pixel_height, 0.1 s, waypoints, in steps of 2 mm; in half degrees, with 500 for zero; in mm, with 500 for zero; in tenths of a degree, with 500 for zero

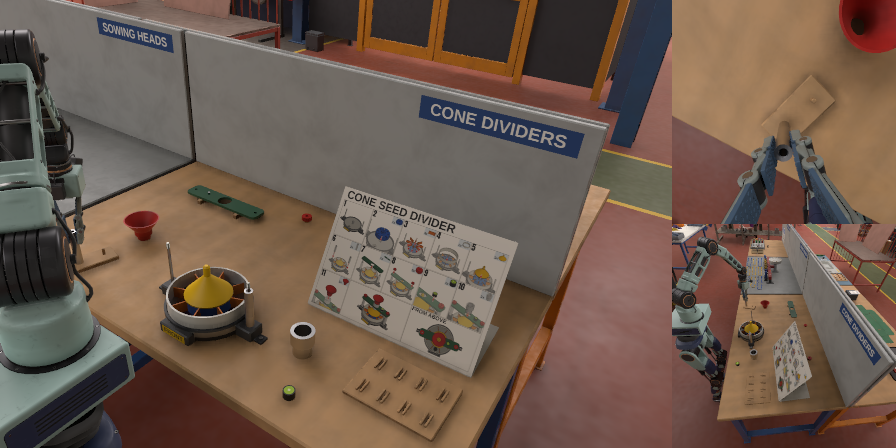R -627 767 1166, -1 100 0, 98 1 19, 19. Base. Camera 1714, 3 52 86, 100 -5 0

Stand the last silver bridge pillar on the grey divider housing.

R071231478501501499491 B500500500
